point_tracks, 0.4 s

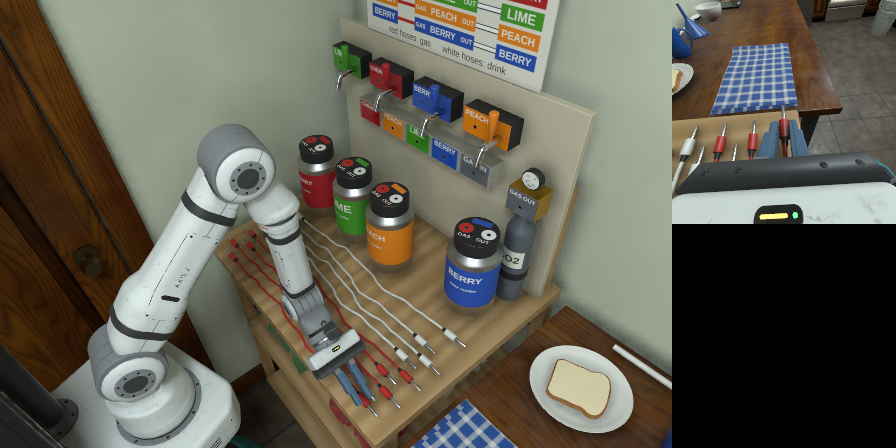R 51 343 970, 54 83 -13, -80 45 -39, 14. Base. Camera 966, -9 -73 -67
0: (328.4, 342.8, 0.985)
1: (367.3, 389.8, 0.976)
2: (353.8, 400.0, 0.963)
base: (0.000, 0.000, 0.000)

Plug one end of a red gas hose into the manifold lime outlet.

0: (322.5, 300.3, 0.918)
1: (362.1, 352.4, 0.898)
2: (353.6, 358.4, 0.890)
